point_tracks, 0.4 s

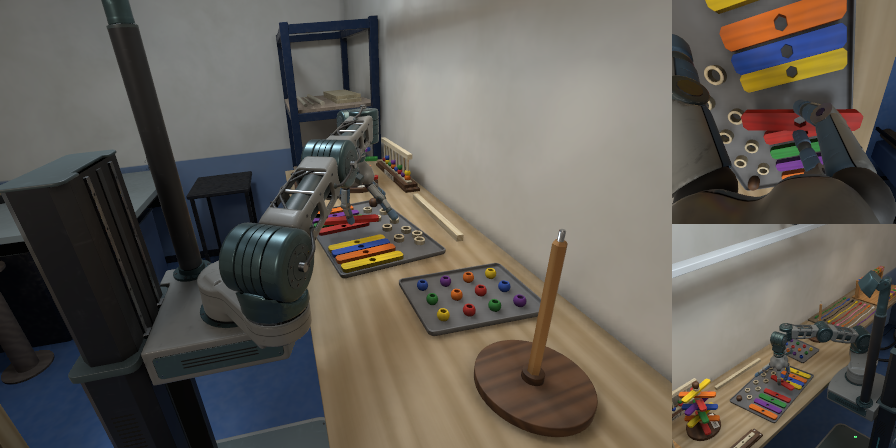R 64 -33 1062, 8 91 42, -75 -22 62, 139, tips 0 -126 136, 31 0 165, 0 32 165, -128 0 134. Base. Camera 498, -8 -91 -42
0: (354.6, 172.8, 1.012)
1: (378.9, 217.6, 1.013)
2: (336.5, 206.6, 1.112)
3: (0.000, -0.126, 0.136)
4: (0.031, 0.000, 0.165)
5: (0.000, 0.032, 0.165)
6: (-0.128, 0.000, 0.134)
base: (0.000, 0.000, 0.000)

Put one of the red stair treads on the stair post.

0: (362.1, 160.8, 0.947)
1: (379.9, 210.7, 0.940)
2: (349.9, 196.0, 1.055)
3: (0.000, -0.126, 0.135)
4: (0.022, 0.000, 0.163)
5: (0.000, 0.022, 0.164)
